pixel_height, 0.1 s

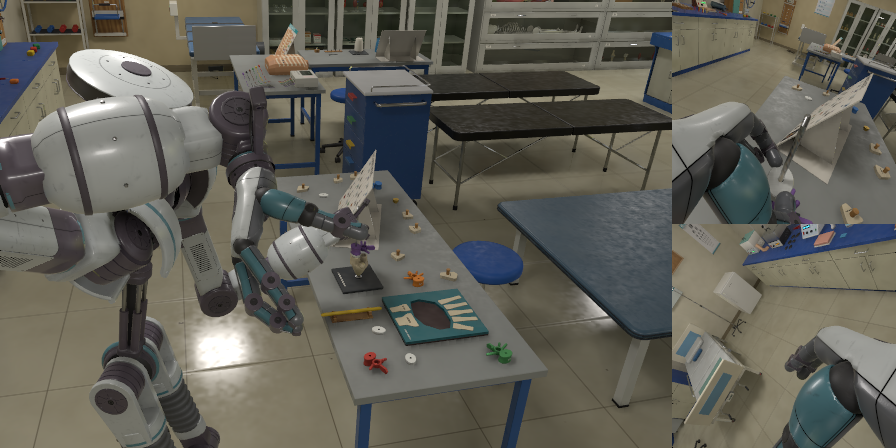R -2 394 628, 84 35 -41, -53 43 -73, 119, tips 21 -14 152, 30 130 154, 6 130 155. L 109 1012 1875, 55 68 48, 67 -2 -74, 19, tips 24 -31 133, 26 -85 135, 9 -56 79. Base. Camera 1210, 2 46 89, 100 -3 0

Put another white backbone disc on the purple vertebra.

R323270817500500500500 L356237177500500500485t500495499i501507497m500500500 B500500500
